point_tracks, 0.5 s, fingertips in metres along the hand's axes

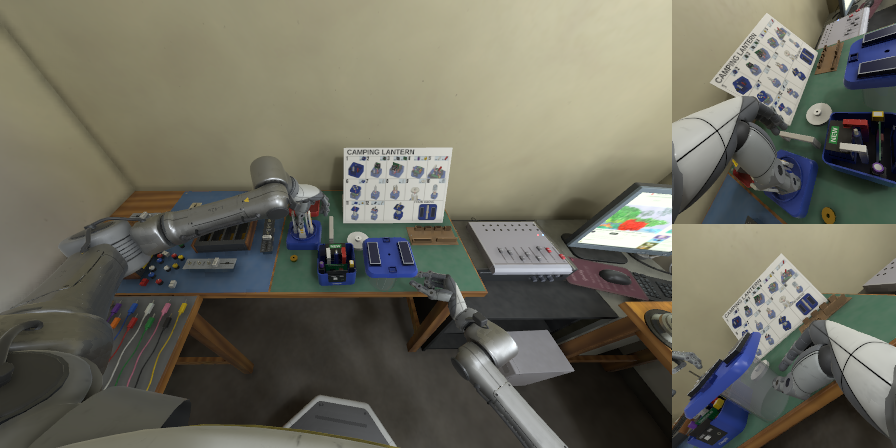R 245 170 685, -87 -18 47, 47 -64 61, 4, tips 16 36 134, 17 65 136, 7 47 80, -11 44 72. L -74 -18 724, -1 69 72, -70 51 -50, 77, tips 11 -5 134, 25 -98 136, 7 -98 135, -11 -43 71. Base. Head 8 46. Camera 683, 0 -69 -72
0: (459.2, 291.4, 0.629)
1: (414.1, 281.8, 0.677)
2: (416.0, 275.6, 0.692)
3 thumb: (0.016, 0.036, 0.134)
4 index: (0.017, 0.065, 0.136)
5 middle: (0.007, 0.047, 0.080)
6 ring: (-0.011, 0.044, 0.072)
10: (309.4, 187.5, 0.637)
11: (300.5, 225.2, 0.699)
12: (323.0, 210.2, 0.748)
13 thumb: (0.011, -0.005, 0.134)
14 index: (0.025, -0.098, 0.136)
15 middle: (0.007, -0.098, 0.135)
16 ring: (-0.011, -0.043, 0.071)
base: (0.000, 0.000, 0.000)
head: (0.138, 0.802)

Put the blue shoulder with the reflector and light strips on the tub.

0: (459.2, 291.4, 0.629)
1: (414.1, 281.7, 0.677)
2: (416.0, 275.6, 0.692)
4 index: (0.016, 0.065, 0.136)
10: (298.6, 171.4, 0.655)
11: (288.0, 205.1, 0.733)
12: (317.0, 200.0, 0.751)
16 ring: (-0.011, -0.043, 0.072)
